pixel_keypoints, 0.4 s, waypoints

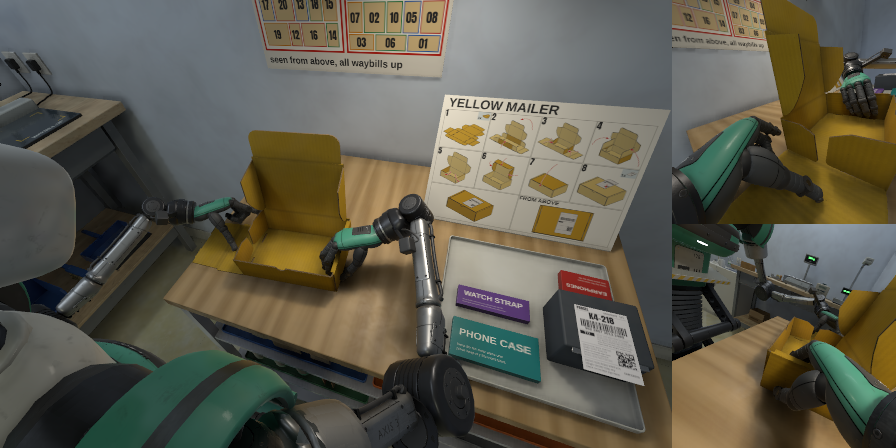R 5 114 697, -29 83 47, -95 -31 -5, 13, tips 15 36 125, 21 62 124, 4 65 125, -12 60 122, -26 68 109. L -235 14 818, 69 63 35, -66 75 -7, 68, tips 38 8 123, 15 -106 124, 6 -44 74, -10 -40 66, -21 -39 59. Base. Camera 1392, -9 -67 -73

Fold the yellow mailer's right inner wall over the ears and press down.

R522516533507583517499579519t501511497i500499500m500500500r500500500l499499500 L377471514402533517426493514t472507498i500501500m500501500r500500500l500500499 B500500500
